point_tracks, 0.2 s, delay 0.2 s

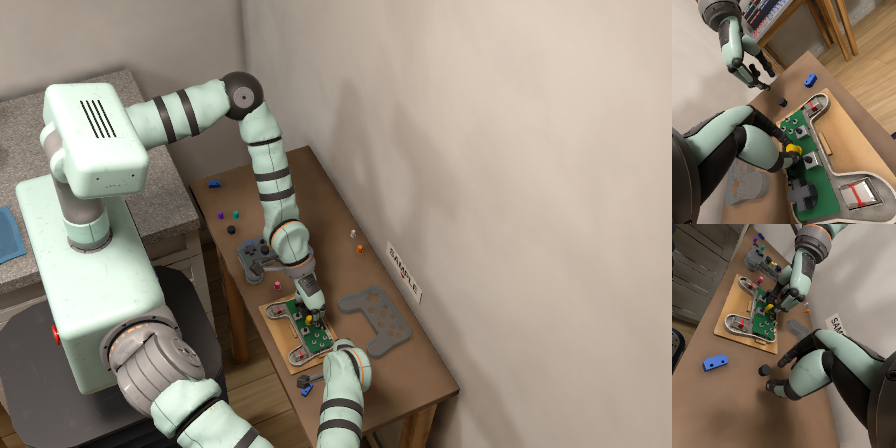R 9 288 1550, -3 62 78, 8 -78 62, 12, tips 13 22 104, 13 57 106, 5 37 62. L -55 197 1649, -5 63 78, -65 -61 45, 4, tips 13 -27 104, 13 -49 106, 5 -37 54. Base. Camera 1452, 3 -63 -78
0: (341.8, 338.1, 1.456)
1: (338.8, 376.5, 1.540)
2: (340.1, 361.8, 1.560)
3: (0.013, 0.022, 0.104)
4: (0.013, 0.057, 0.106)
5: (0.005, 0.037, 0.062)
10: (310.5, 284.4, 1.556)
11: (305.3, 313.0, 1.654)
12: (312.5, 320.5, 1.644)
13: (0.013, -0.027, 0.104)
14: (0.013, -0.049, 0.106)
15: (0.005, -0.037, 0.054)
base: (0.000, 0.000, 0.000)

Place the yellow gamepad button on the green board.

3: (0.013, 0.022, 0.105)
4: (0.013, 0.057, 0.105)
10: (310.7, 284.1, 1.554)
11: (304.7, 311.9, 1.654)
12: (313.4, 321.0, 1.641)
13: (0.013, -0.023, 0.105)
14: (0.013, -0.053, 0.106)
